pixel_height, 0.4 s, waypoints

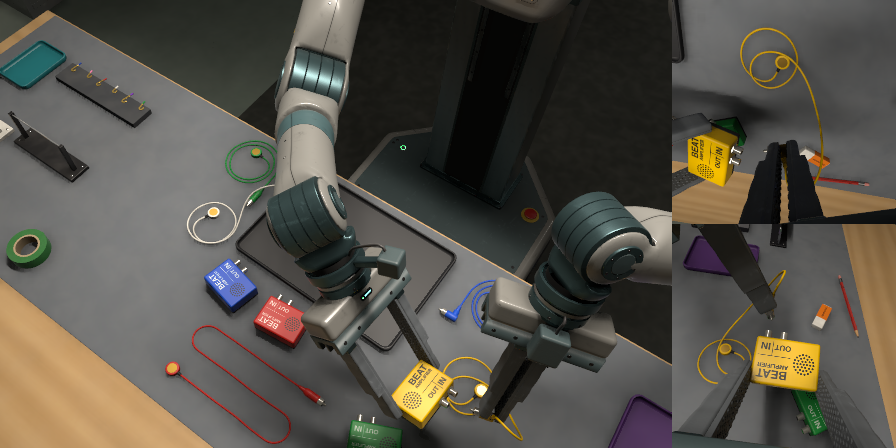R 86 752 238, 47 75 -46, -64 -7 -76, 69. L 185 742 207, -25 89 -38, 94 14 -30, 7. Camera 863, 0 85 53, 100 1 0

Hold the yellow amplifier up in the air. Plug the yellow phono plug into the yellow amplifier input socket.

R409382111500500500490 L508414134468527489493
